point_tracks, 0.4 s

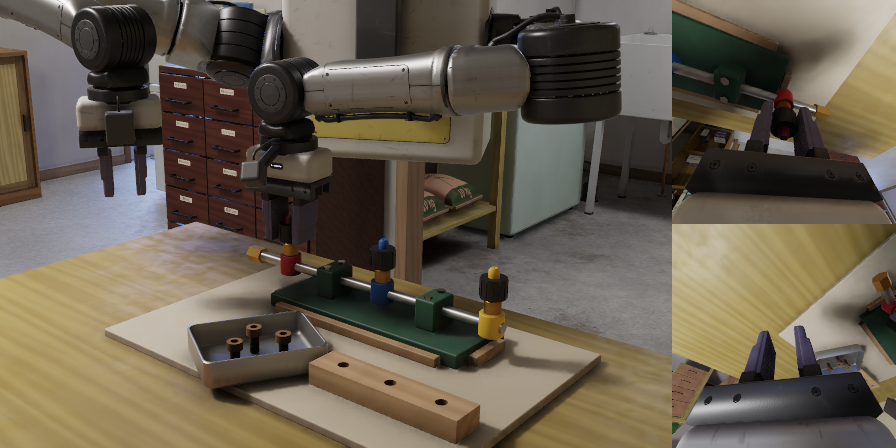R -256 -49 1053, 0 96 29, 97 -7 21, 26. L -57 7 1079, 0 96 30, -86 -15 49, 28. Base. Camera 417, 0 -96 -29
0: (116.5, 82.8, 1.018)
1: (104.1, 183.2, 1.048)
2: (143.5, 181.1, 1.058)
10: (287.9, 133.2, 1.043)
11: (273.3, 225.5, 1.091)
12: (305.6, 231.6, 1.067)
base: (0.000, 0.000, 0.000)

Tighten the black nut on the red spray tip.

0: (116.5, 82.8, 1.018)
1: (104.2, 183.3, 1.048)
2: (143.5, 181.1, 1.058)
10: (287.9, 132.2, 1.044)
11: (286.9, 222.7, 1.099)
12: (291.8, 232.9, 1.058)
